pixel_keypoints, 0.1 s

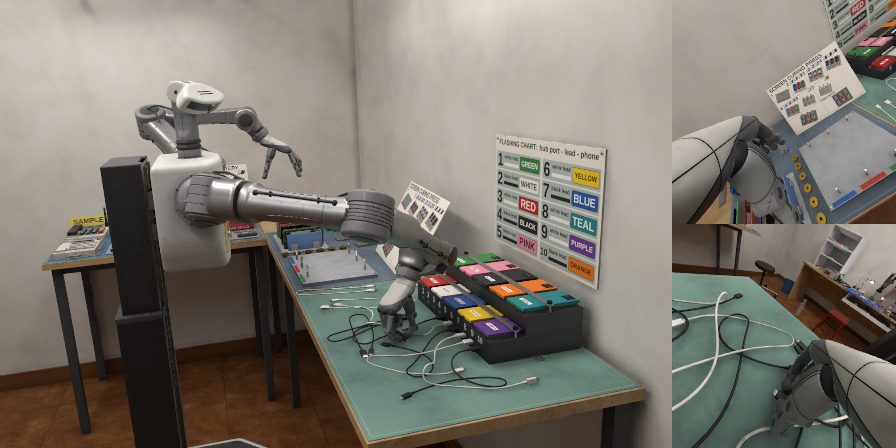R 172 288 1408, 21 96 18, -81 27 -52, 6, tips 17 34 122, 19 66 123, 7 47 73, -11 44 66. L -195 -178 2008, 5 97 24, -97 11 -22, 104, tips 9 10 133, 25 -112 135, 6 -113 135, -11 -113 131. Base. Camera 633, -5 -97 -24

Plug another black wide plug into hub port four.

R558601499571664501562671498t500500500i500500500m500500506r500499505 L443375500428427500462423500 B500500500
